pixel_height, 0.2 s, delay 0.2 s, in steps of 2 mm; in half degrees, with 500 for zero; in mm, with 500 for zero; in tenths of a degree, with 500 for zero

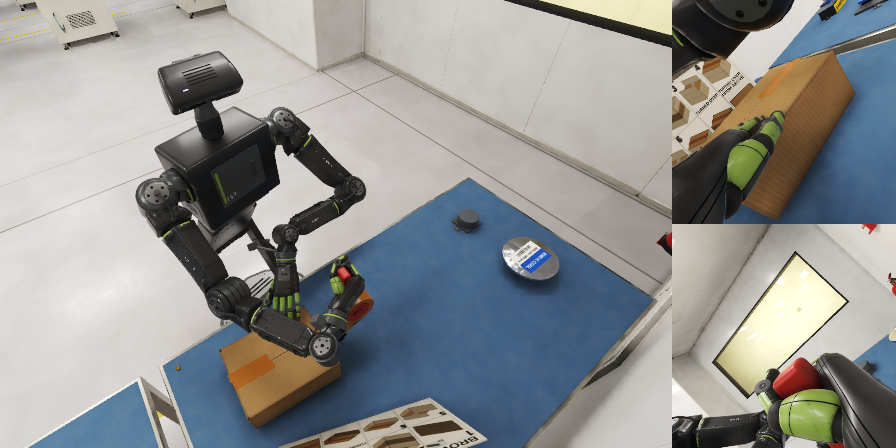R -19 736 530, -33 -5 94, 92 -23 31, 0, tips 51 67 95, 19 34 75, 5 32 75, -8 28 74, -19 28 73. L -194 979 539, 0 98 -19, -1 19 98, 30, tips 55 -104 74, 27 -143 98, 5 -154 101, -18 -145 98, -40 -123 85. Base. Camera 1851, -2 75 66, 100 3 0

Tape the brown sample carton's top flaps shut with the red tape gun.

R325266556498502501500t498509493i500500498m500500497r500500497l501500497 L283304433505500500485t500500500i500501500m500510511r500501501l500500500 B500500500
